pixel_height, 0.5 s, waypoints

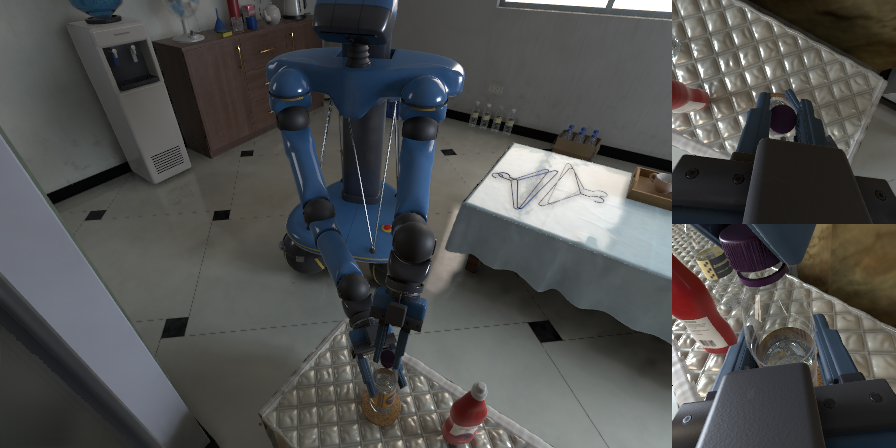R 91 705 331, 27 27 -92, -96 -1 -29, 55. L 86 607 339, -21 82 -54, -93 0 37, 27. Camera 811, -1 64 77, 100 2 0

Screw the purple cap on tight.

R386385106500500499496 L386356203501575499495
